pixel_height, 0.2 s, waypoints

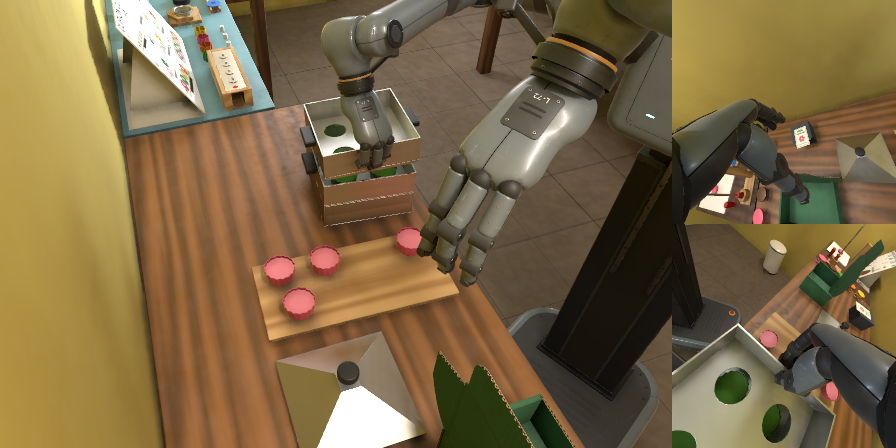R 70 667 815, -2 98 21, 38 20 -90, 0, tips 16 39 123, 24 54 125, 6 53 124, -13 49 121. L 132 369 361, 0 100 0, 71 0 70, 96, tips 17 13 122, 29 -106 123, 6 -107 125, -18 -107 121. Base. Camera 840, 0 72 69, 100 0 0

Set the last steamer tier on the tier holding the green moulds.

R370159162501500501500t503531484i498481491m500491495r500495498 L476215472 B500500500
